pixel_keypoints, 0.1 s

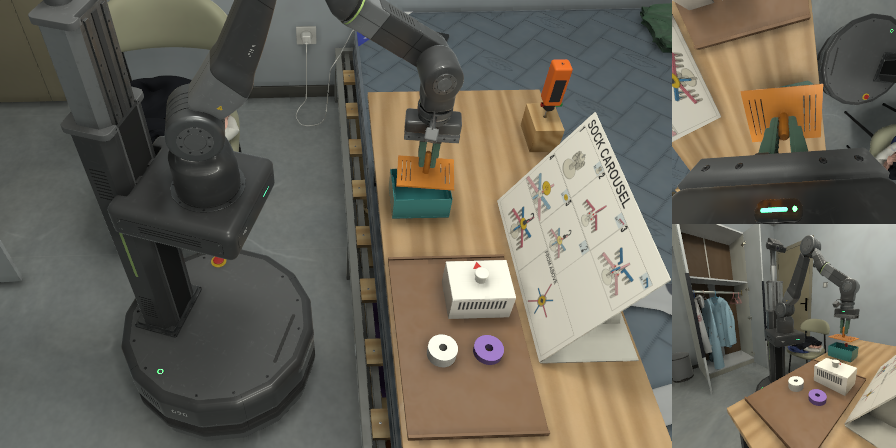R 195 -135 1397, 0 66 75, -100 -8 6, 13. Base. Camera 1448, 0 -66 -76

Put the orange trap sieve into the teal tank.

R593344523592407523581407521 B500500500
